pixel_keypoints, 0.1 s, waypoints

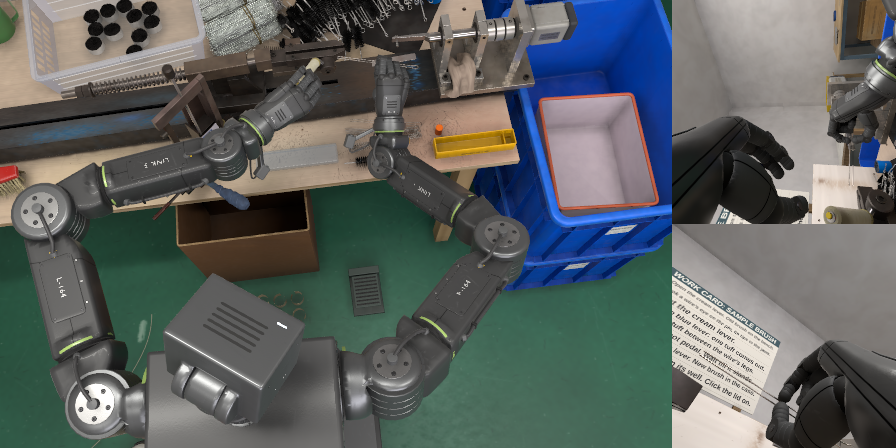R 85 -324 1223, -12 -88 46, 13 -48 -87, 0, tips 15 31 90, 16 45 91, 5 37 59, -8 34 52, -18 34 48. L -58 -245 1109, 21 -66 72, -85 23 46, 26, tips 13 -20 104, 18 -59 105, 3 -59 105, -10 -59 102, -23 -61 92. Base. Camera 1983, -4 -34 -94

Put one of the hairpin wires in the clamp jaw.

R535321508527248498528239497t500501500i500500500m500500502r500499500l500500500 L449350500458302499477290501t500500500i500500500m500501500l500499500 B500500500
